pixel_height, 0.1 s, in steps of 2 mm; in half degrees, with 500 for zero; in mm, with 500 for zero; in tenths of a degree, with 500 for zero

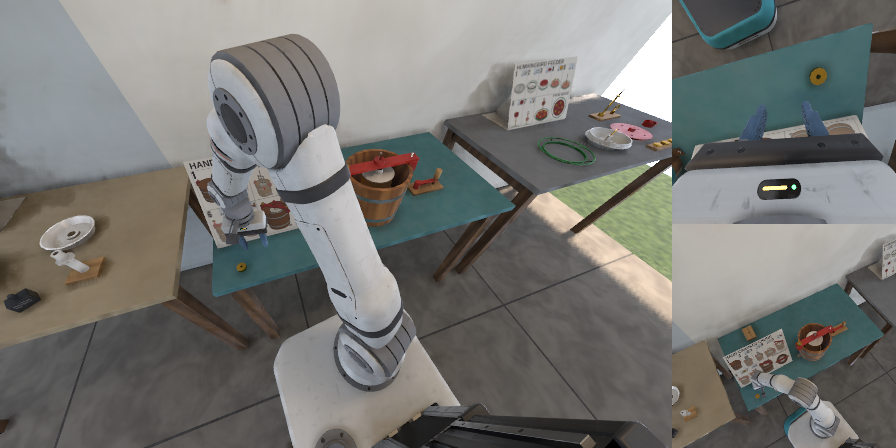R -252 582 398, 1 100 0, -99 1 -17, 50. Base. Camera 1413, 0 77 64, 100 0 0

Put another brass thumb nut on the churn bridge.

R243255403500477501500 B500500500
